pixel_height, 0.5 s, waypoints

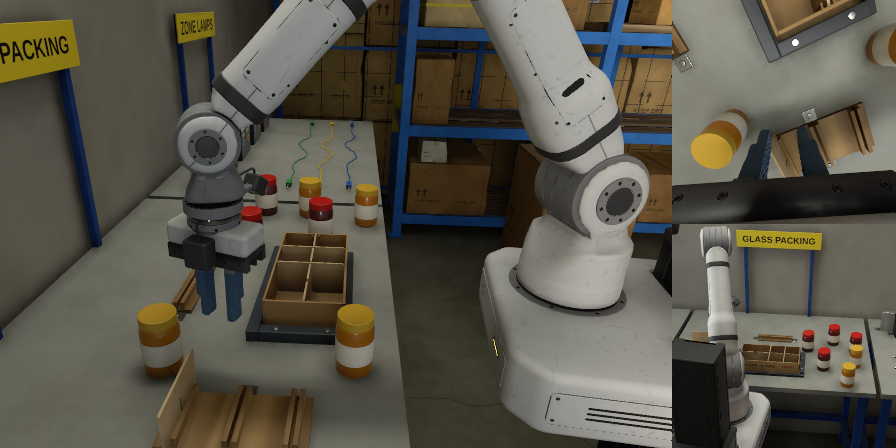R -141 365 547, 0 100 0, 93 0 -36, 28. Base. Camera 479, 1 41 91, 100 -2 0

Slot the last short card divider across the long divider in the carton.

R179347096500462500500 B500500500
